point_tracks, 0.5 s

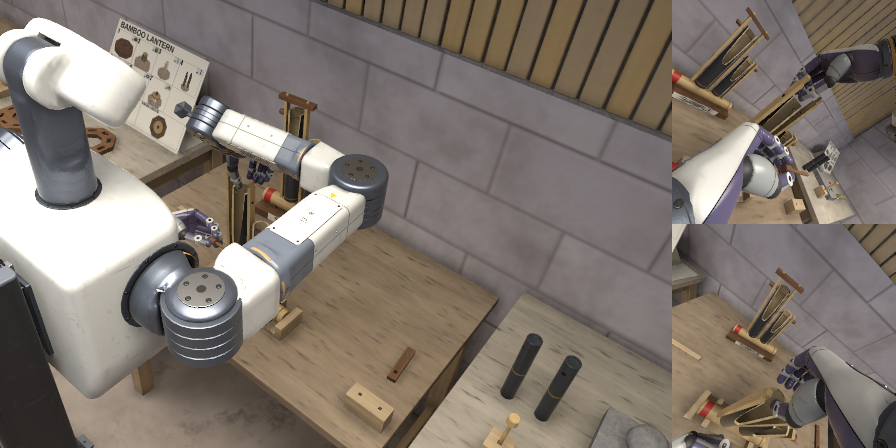R -197 -98 1277, -10 75 65, 61 -47 64, 23, tips 15 28 125, 21 66 126, 4 66 125, -12 66 122, -28 68 109. L -270 31 1259, 79 46 -40, -60 47 -64, 7, tips 14 -35 124, 21 -57 125, 4 -58 125, -12 -70 122, -28 -72 109. Base. Camera 1133, 10 -75 -65
0: (244.2, 130.8, 1.200)
1: (237.3, 182.2, 1.264)
2: (251.3, 173.8, 1.291)
3: (0.015, 0.028, 0.125)
4: (0.021, 0.066, 0.126)
5: (0.004, 0.066, 0.125)
6: (-0.012, 0.066, 0.122)
7: (-0.028, 0.068, 0.109)
10: (171.7, 212.1, 1.307)
11: (204.8, 240.6, 1.250)
12: (214.2, 234.4, 1.267)
13: (0.014, -0.035, 0.124)
14: (0.021, -0.057, 0.125)
15: (0.004, -0.058, 0.125)
16: (-0.012, -0.070, 0.122)
17: (-0.028, -0.072, 0.109)
base: (0.000, 0.000, 0.000)

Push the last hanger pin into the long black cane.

0: (244.0, 139.8, 1.213)
1: (237.4, 190.1, 1.277)
2: (251.1, 181.7, 1.305)
3: (0.015, 0.028, 0.124)
4: (0.021, 0.066, 0.125)
5: (0.005, 0.065, 0.125)
6: (-0.013, 0.066, 0.122)
7: (-0.027, 0.068, 0.109)
10: (138.2, 175.6, 1.343)
11: (169.9, 200.9, 1.287)
12: (177.0, 196.9, 1.300)
13: (0.014, -0.042, 0.122)
14: (0.020, -0.054, 0.124)
15: (0.004, -0.054, 0.123)
